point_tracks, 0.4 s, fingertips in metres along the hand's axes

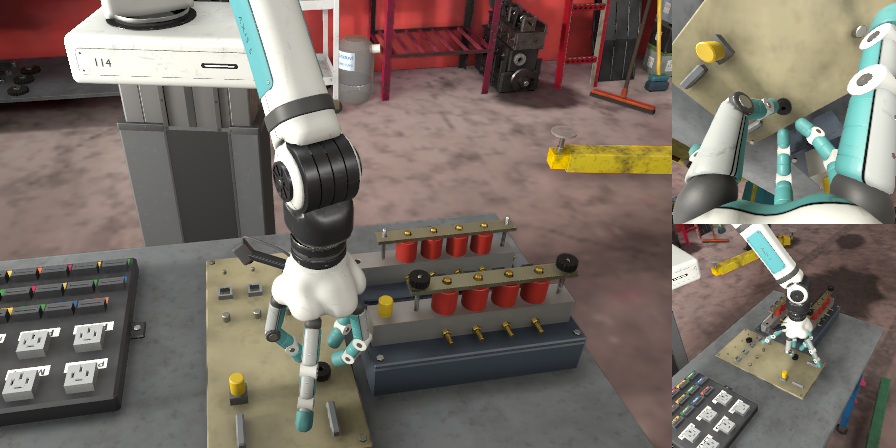R -19 152 753, 0 81 59, 98 -11 15, 31, tips 0 -24 147, 111 -36 131, 14 19 147, -14 19 146, -111 -36 131. Camera 1477, 1 -82 -58
0: (318.1, 272.7, 0.683)
1: (298.7, 350.6, 0.749)
2: (339.9, 344.9, 0.757)
3 thumb: (0.000, -0.024, 0.147)
4 index: (0.111, -0.036, 0.131)
5 middle: (0.014, 0.019, 0.147)
6 ring: (-0.014, 0.019, 0.146)
7 little: (-0.111, -0.036, 0.131)

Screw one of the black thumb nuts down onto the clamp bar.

0: (318.6, 274.9, 0.685)
1: (299.0, 352.9, 0.751)
2: (340.5, 347.1, 0.759)
4 index: (0.113, -0.036, 0.129)
7 little: (-0.114, -0.037, 0.128)
